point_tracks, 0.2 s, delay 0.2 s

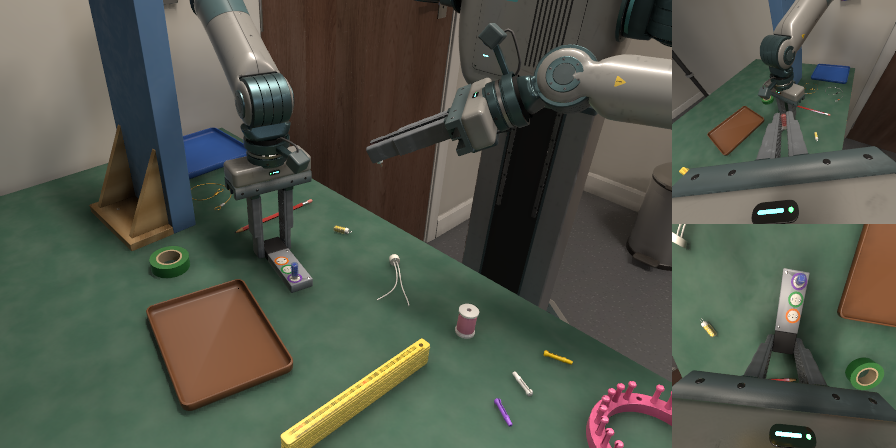R -109 36 948, -2 83 55, -87 26 -42, 37. L 61 -105 787, -84 25 48, 30 -53 80, 10. Camera 570, 2 -83 -55
0: (268.0, 182.6, 0.882)
1: (286.5, 239.5, 0.961)
2: (255.6, 248.7, 0.936)
10: (458.2, 119.4, 0.730)
11: (380.6, 144.2, 0.800)
12: (375.6, 153.2, 0.775)

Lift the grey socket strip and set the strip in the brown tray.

0: (267.0, 175.5, 0.875)
1: (283.3, 234.0, 0.951)
2: (257.6, 241.6, 0.931)
10: (458.2, 119.4, 0.730)
11: (379.8, 145.6, 0.795)
12: (376.4, 151.6, 0.779)
